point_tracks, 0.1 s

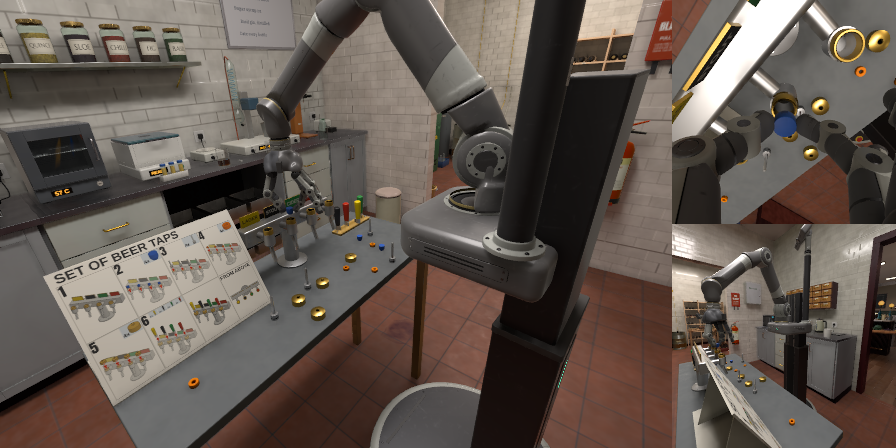R -146 -57 981, 6 91 42, 100 -5 -4, 17, tips 0 -20 175, 30 95 176, 0 20 178, -30 95 176. Base. Camera 1392, -6 -91 -42
0: (282.7, 166.4, 0.931)
1: (281.8, 204.9, 0.982)
2: (293.8, 204.3, 0.980)
3: (0.000, -0.020, 0.175)
4: (0.030, 0.095, 0.176)
5: (0.000, 0.020, 0.178)
6: (-0.030, 0.095, 0.176)
base: (0.000, 0.000, 0.000)

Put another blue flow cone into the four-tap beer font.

0: (282.9, 167.3, 0.931)
1: (284.3, 205.6, 0.982)
2: (291.4, 205.3, 0.981)
3: (0.000, -0.015, 0.174)
5: (0.000, 0.012, 0.175)
